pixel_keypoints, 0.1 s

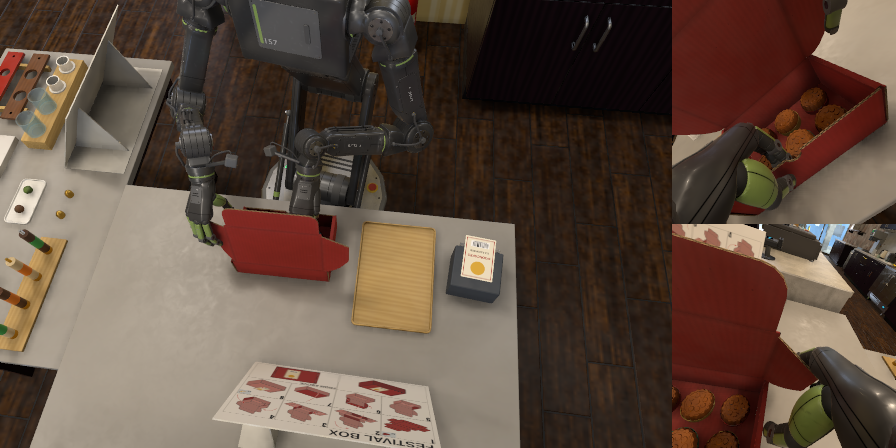R -274 9 1216, 35 53 77, -38 84 -40, 60, tips 15 11 124, 21 87 125, 4 85 126, -12 83 121, -27 85 109. L -93 -17 1328, 1 45 89, 19 -88 44, 0, tips 16 -40 123, 24 -52 124, 8 -51 123, -10 -43 55, -22 -42 51. Base. Camera 2011, -4 -43 -90

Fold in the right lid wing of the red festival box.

R374460499407483498394520501t500500500i500495500m500496499r500499500 L461460510467486510465496510t504470484i496515493m496513494r500500500l500500500 B500500500
